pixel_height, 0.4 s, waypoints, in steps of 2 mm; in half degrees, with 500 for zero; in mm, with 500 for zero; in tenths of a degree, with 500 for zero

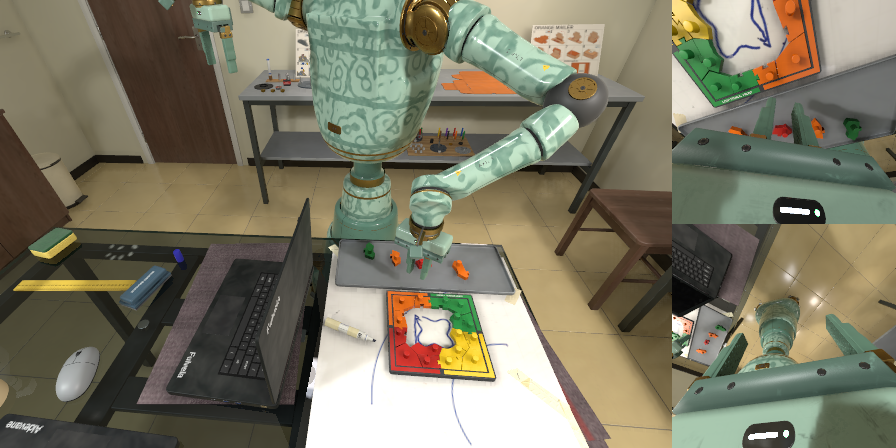R -289 183 873, 0 100 0, -65 0 76, 110. L 176 565 522, 0 100 0, -80 0 61, 24. Base. Camera 1390, -2 63 78, 100 3 0

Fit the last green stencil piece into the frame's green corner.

R220062604 L385249412500423500500 B500500500
